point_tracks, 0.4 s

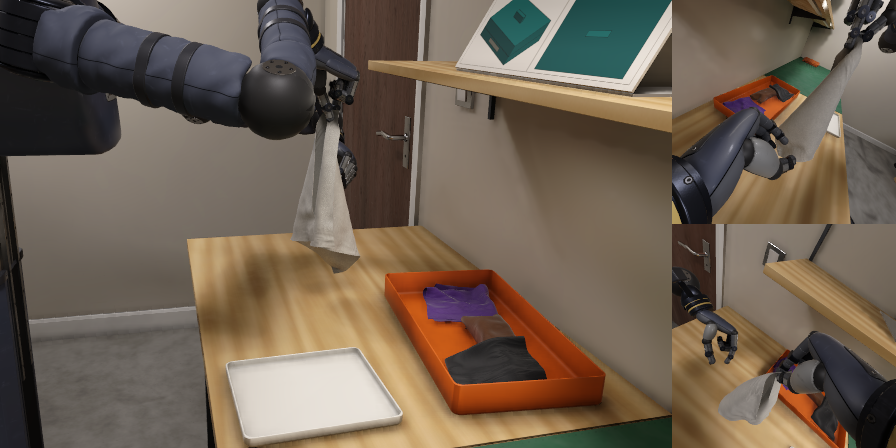R -7 -200 1190, -3 87 49, 90 -19 40, 0, tips 12 43 124, 18 52 126, 7 45 63, -10 43 56, -22 42 51. L -30 -86 1374, -47 74 -48, -82 -17 54, 10, tips 15 -29 124, 15 -64 126, 7 -44 74, -10 -40 66, -21 -39 59. Base. Camera 520, 2 -96 -28
0: (333.0, 46.2, 1.132)
1: (326.0, 113.3, 1.187)
2: (335.9, 112.0, 1.194)
3: (0.012, 0.043, 0.124)
4: (0.018, 0.052, 0.126)
5: (0.007, 0.045, 0.063)
6: (-0.010, 0.043, 0.056)
7: (-0.022, 0.042, 0.051)
10: (347.1, 143.0, 1.432)
11: (314.7, 180.9, 1.382)
12: (326.2, 182.9, 1.366)
13: (0.015, -0.029, 0.124)
14: (0.015, -0.064, 0.126)
15: (0.007, -0.044, 0.074)
16: (-0.010, -0.040, 0.066)
17: (-0.021, -0.039, 0.059)
base: (0.000, 0.000, 0.000)

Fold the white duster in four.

0: (332.8, 46.2, 1.132)
1: (325.8, 113.3, 1.187)
2: (335.8, 111.9, 1.195)
3: (0.017, 0.064, 0.115)
4: (0.020, 0.030, 0.116)
7: (-0.021, 0.042, 0.052)
10: (347.0, 142.9, 1.432)
11: (314.7, 180.8, 1.381)
12: (326.1, 182.8, 1.366)
13: (0.015, -0.030, 0.124)
16: (-0.010, -0.041, 0.066)
